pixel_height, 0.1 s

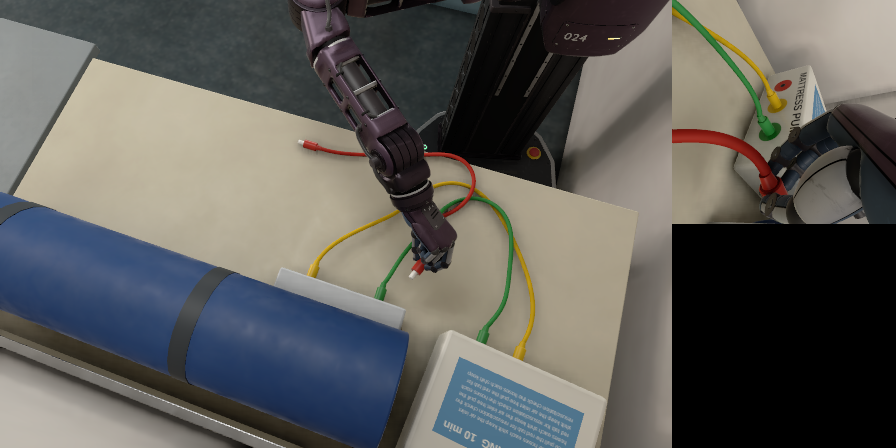R 110 762 183, -19 87 -46, 82 -11 -56, 10, tips 11 27 104, 21 49 105, 5 50 105, -9 36 47, -18 35 42. Base. Camera 898, -5 95 31, 100 5 0

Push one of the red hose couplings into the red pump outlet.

R454267136501485501490t503523491i497489496m500488494r500500500l501499501 B500500500
